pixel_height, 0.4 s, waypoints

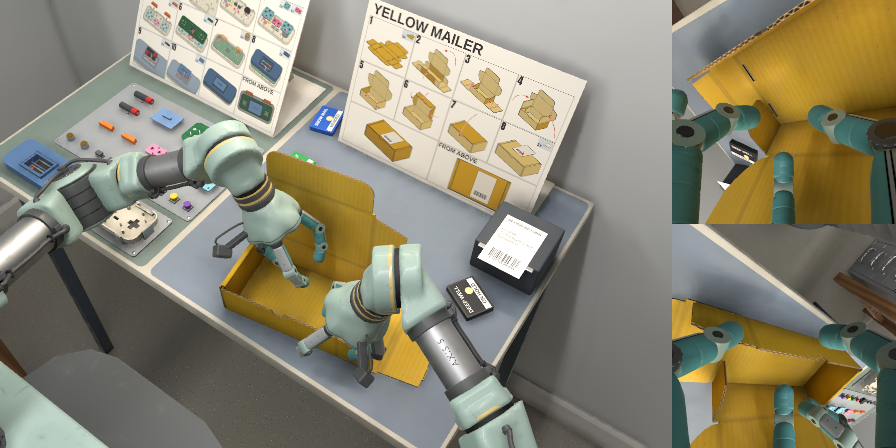R -11 906 519, -36 91 18, -83 -40 39, 65, tips 0 -44 146, 34 20 146, -34 20 145. L -56 909 650, 40 89 -19, -81 45 37, 44, tips 0 30 146, 26 -15 146, -26 -15 147. Base. Camera 1015, 0 78 63, 100 0 0

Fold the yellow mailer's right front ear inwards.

R329336110500501500516t500495500i509505501m491505501 L302266106499499497500t500500500i500500500m500500500 B500500500
